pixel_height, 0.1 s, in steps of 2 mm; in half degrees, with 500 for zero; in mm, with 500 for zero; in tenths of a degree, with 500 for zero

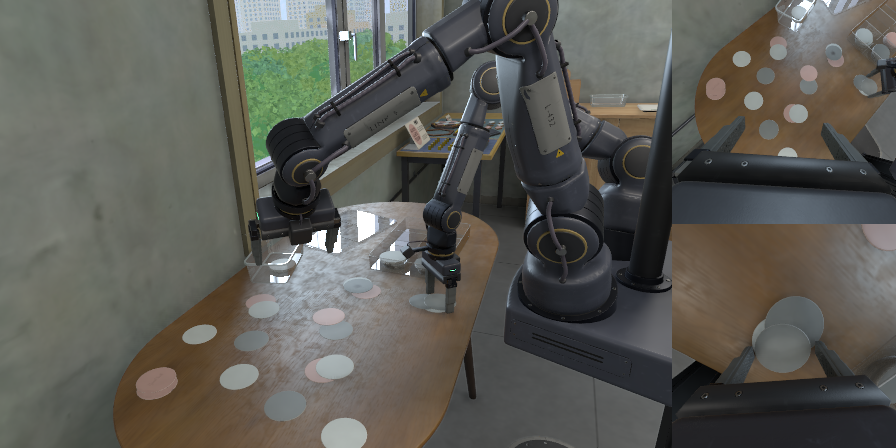R 221 635 1057, -1 100 1, -30 -2 95, 88. L -90 333 732, -14 86 50, 96 0 27, 110. Base. Camera 1398, -2 37 93, 100 6 0

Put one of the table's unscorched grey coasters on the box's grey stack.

R439299380498499499491 L293250533 B500500500
